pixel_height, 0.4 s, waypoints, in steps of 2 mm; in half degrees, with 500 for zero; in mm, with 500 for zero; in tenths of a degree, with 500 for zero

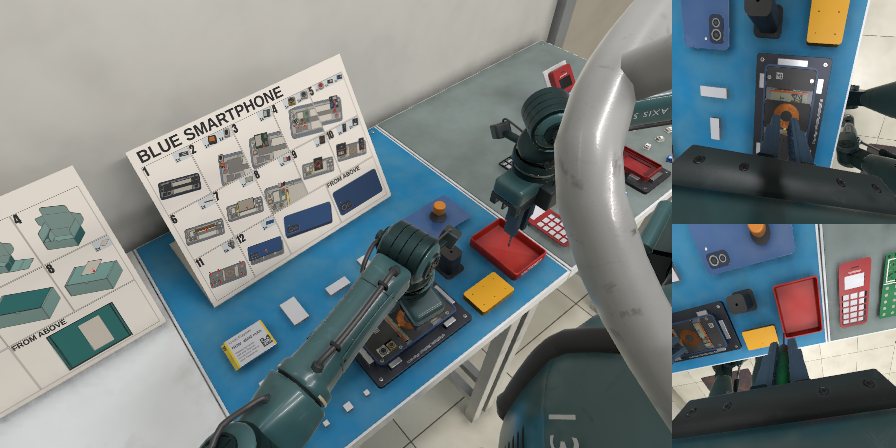R 252 598 514, 0 100 0, 81 0 59, 12. L 70 663 405, 7 97 22, 47 16 -87, 12. Base. Camera 1525, -5 75 66, 100 7 0

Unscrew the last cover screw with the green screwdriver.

R515224463500500500488 L398325427472537537500 B500500500
